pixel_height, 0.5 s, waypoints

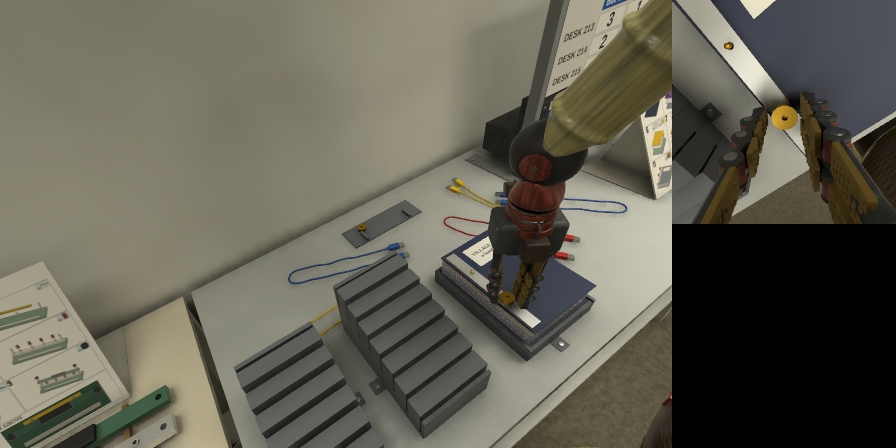R 227 525 373, 1 100 -1, 100 -1 -7, 31. Base. Camera 630, -10 65 75, 99 15 0

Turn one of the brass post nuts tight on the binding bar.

R508291105500423501469 B500500500
